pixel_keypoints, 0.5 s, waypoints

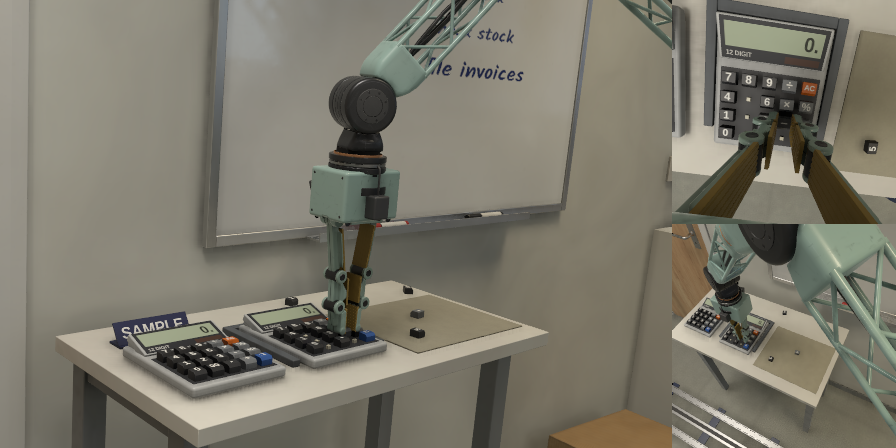R 14 148 1345, -8 98 19, 73 -7 68, 19. Base. Camera 1248, 8 -98 -19

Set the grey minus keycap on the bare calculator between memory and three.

R514529500496641496519633504 B500500500
